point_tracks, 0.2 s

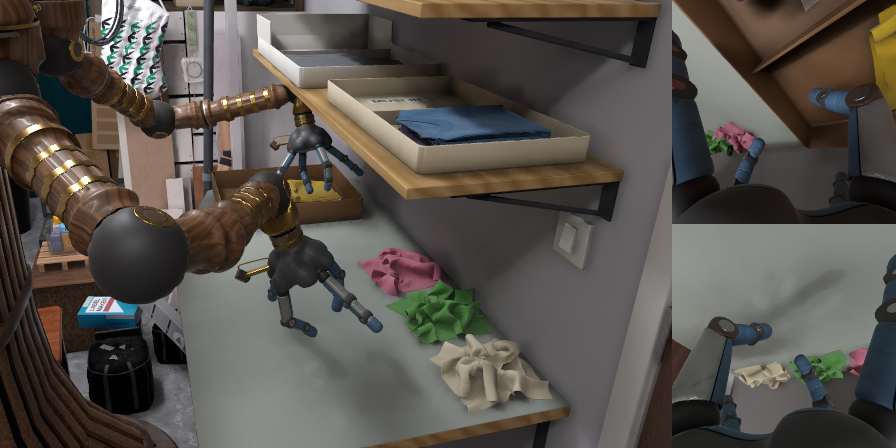R -25 181 1224, 34 82 45, 63 -56 55, 55, tips 0 -37 179, 146 0 157, 0 37 179, -145 0 159. L -53 -109 1829, 19 98 7, -44 2 90, 100, tips 0 60 179, 146 0 157, 0 -60 179, -146 0 158. Camera 1552, 3 -91 -41
0: (300.1, 266.8, 1.169)
1: (310.0, 327.9, 1.203)
2: (334.3, 303.5, 1.244)
3: (0.000, -0.037, 0.179)
4: (0.146, 0.000, 0.157)
5: (0.000, 0.037, 0.179)
6: (-0.145, 0.000, 0.159)
10: (308.8, 145.0, 1.820)
11: (308.6, 187.2, 1.882)
12: (325.8, 184.0, 1.775)
13: (0.000, 0.060, 0.179)
14: (0.146, 0.000, 0.157)
15: (0.000, -0.060, 0.179)
16: (-0.146, 0.000, 0.158)

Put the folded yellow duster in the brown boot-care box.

0: (300.1, 267.1, 1.169)
1: (310.0, 328.2, 1.203)
2: (334.4, 303.8, 1.244)
5: (0.000, 0.037, 0.178)
6: (-0.146, 0.000, 0.158)
10: (312.5, 150.5, 1.773)
11: (312.5, 193.6, 1.835)
12: (334.1, 189.5, 1.733)
